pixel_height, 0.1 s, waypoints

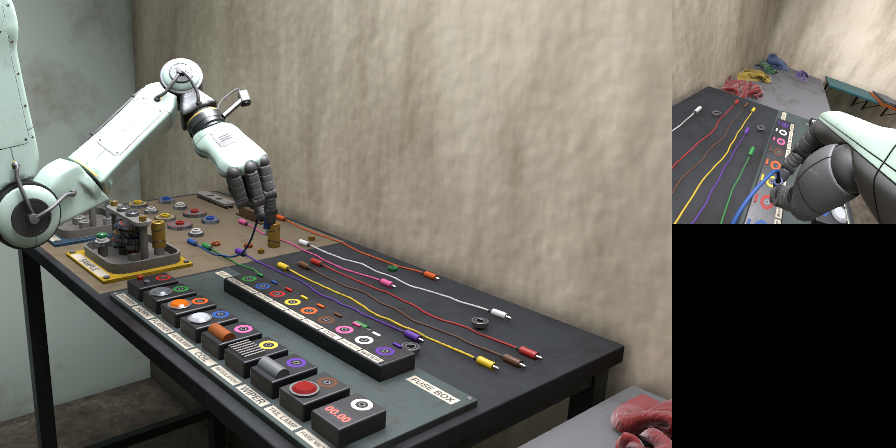R -114 306 1156, 30 95 9, 51 -8 -86, 0, tips 19 45 149, 22 72 151, 8 54 76, -13 52 67. Base. Camera 476, 1 27 96, 100 -2 0

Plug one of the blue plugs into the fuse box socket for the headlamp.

R254235130527512487500t501505499i500494498m500500504r500499503 B500500500
